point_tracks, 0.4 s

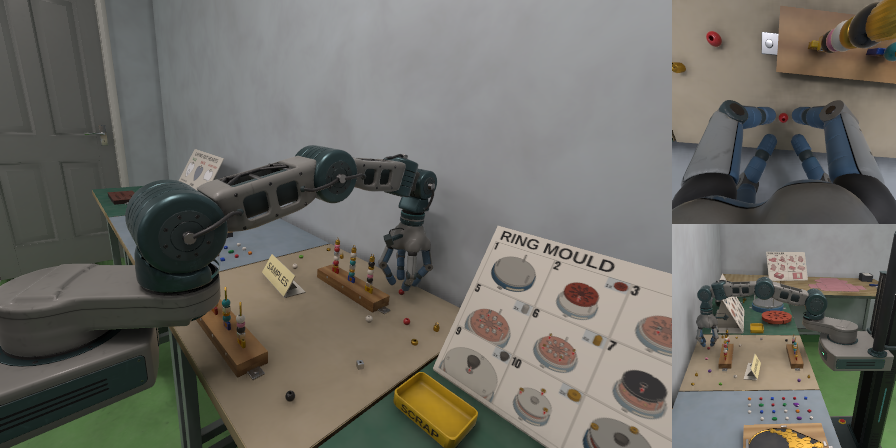R 180 148 867, -7 95 31, -2 -31 95, 37, tips 0 -28 157, 28 0 158, 0 28 158, -28 0 158. Base. Camera 442, 7 -95 -31
0: (408.5, 236.3, 0.831)
1: (404.8, 283.6, 0.840)
2: (400.1, 273.5, 0.895)
3: (0.000, -0.028, 0.157)
4: (0.028, 0.000, 0.158)
5: (0.000, 0.028, 0.158)
6: (-0.028, 0.000, 0.158)
base: (0.000, 0.000, 0.000)

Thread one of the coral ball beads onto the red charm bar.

0: (407.9, 238.8, 0.832)
1: (404.3, 286.0, 0.842)
2: (399.7, 275.7, 0.896)
